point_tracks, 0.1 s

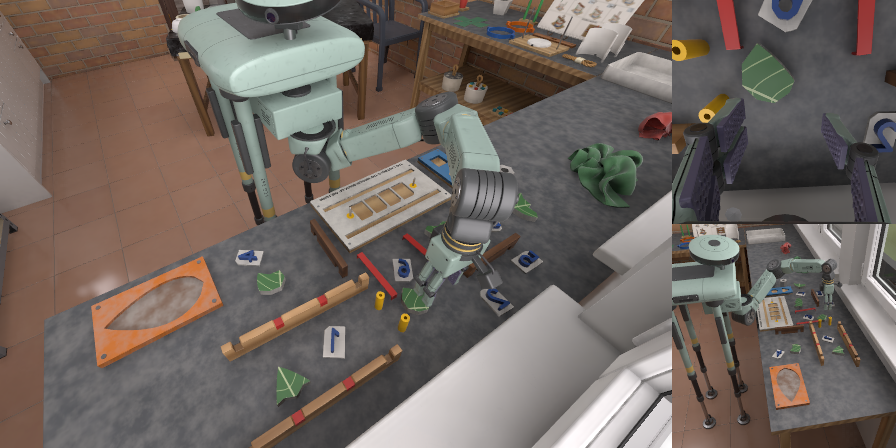R 206 121 607, 2 66 75, 88 -36 30, 65. Base. Camera 638, -2 -66 -75
0: (455.4, 248.0, 0.517)
1: (421.4, 293.3, 0.595)
2: (454.8, 275.3, 0.620)
base: (0.000, 0.000, 0.000)

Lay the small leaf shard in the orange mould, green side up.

0: (448.3, 246.1, 0.520)
1: (421.7, 297.3, 0.589)
2: (442.6, 268.6, 0.631)
